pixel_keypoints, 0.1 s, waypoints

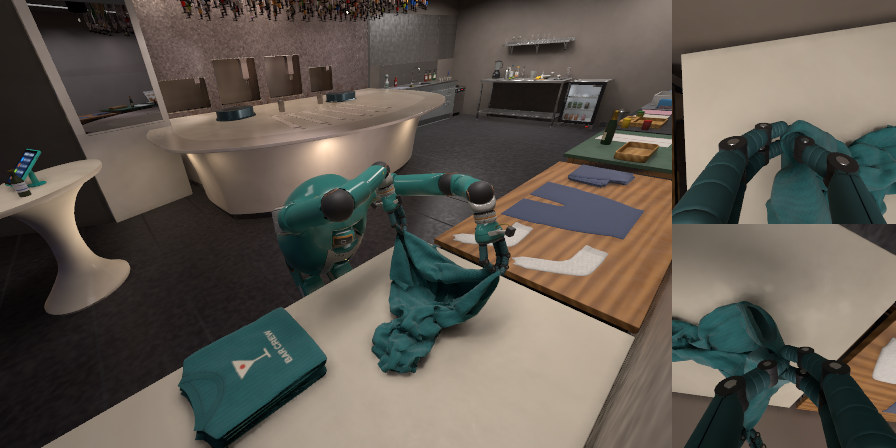R 244 21 1138, 38 89 25, 49 -43 76, 0, tips 0 -4 146, 12 4 147, -12 2 146. L 476 137 897, 24 97 4, -91 23 -33, 0, tips 0 8 146, 12 -4 147, -12 -5 147. Base. Camera 788, -6 -87 -48

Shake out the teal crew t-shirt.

R547454485559500480560496479t500528482i500477487m500479488 L647498480654560464661557469t500472482i500523487m500521488 B500500500
